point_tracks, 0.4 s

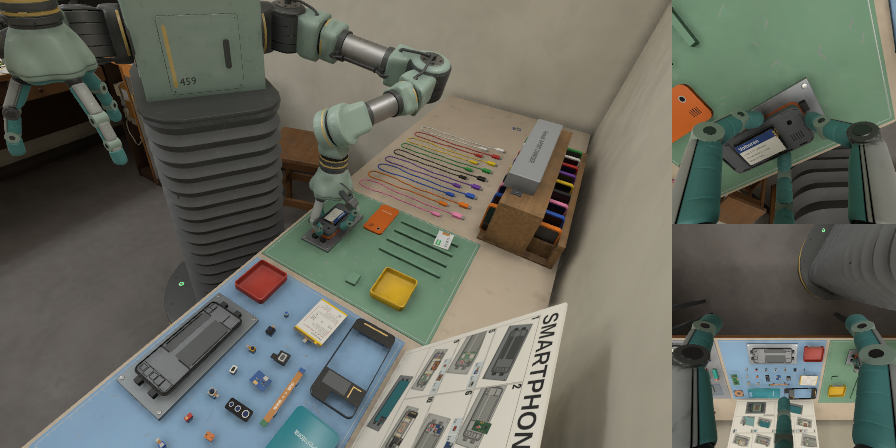R -368 -128 528, -6 76 65, 89 -25 37, 142, tips 0 -82 147, 71 41 147, -71 41 147. L -18 -3 844, -8 78 63, -55 49 -68, 53, tips 0 34 146, 30 -17 146, -31 -17 146. Base. Camera 584, 6 -76 -65
0: (46.1, 48.1, 0.450)
1: (16.0, 145.2, 0.498)
2: (144.1, 127.6, 0.559)
3: (0.000, -0.082, 0.147)
4: (0.071, 0.041, 0.147)
5: (-0.071, 0.041, 0.147)
10: (331.1, 178.1, 0.769)
11: (318.0, 229.7, 0.819)
12: (335.7, 214.4, 0.869)
13: (0.000, 0.034, 0.146)
14: (0.030, -0.017, 0.146)
15: (-0.031, -0.017, 0.146)
base: (0.000, 0.000, 0.000)

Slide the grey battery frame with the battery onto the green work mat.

0: (46.2, 47.7, 0.451)
1: (16.1, 144.7, 0.499)
2: (144.1, 127.2, 0.559)
10: (331.1, 174.8, 0.764)
11: (319.8, 225.3, 0.820)
12: (334.1, 213.2, 0.859)
13: (0.000, 0.016, 0.139)
14: (0.006, -0.004, 0.136)
15: (-0.007, -0.004, 0.136)
